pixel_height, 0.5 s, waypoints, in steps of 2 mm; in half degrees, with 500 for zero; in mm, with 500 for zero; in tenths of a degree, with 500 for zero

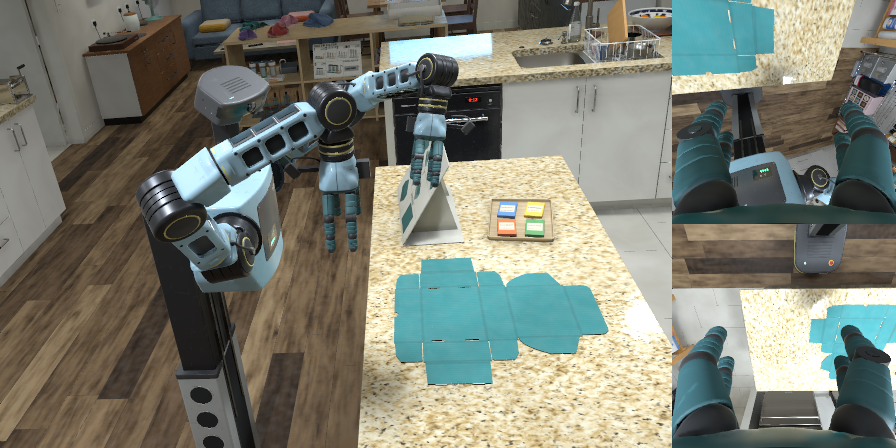R -41 548 1034, 0 100 0, 8 0 100, 112, tips 19 -66 131, 19 66 131, -19 66 131, -19 -66 131. L 128 583 1285, -19 93 -31, -3 -33 -94, 112, tips 19 66 131, 19 -66 131, -19 -66 131, -19 66 131. Base. Camera 1969, -5 46 88, 99 10 0

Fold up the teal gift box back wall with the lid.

R344225710500500500500 L474208651405429576500r500500500 B500500500
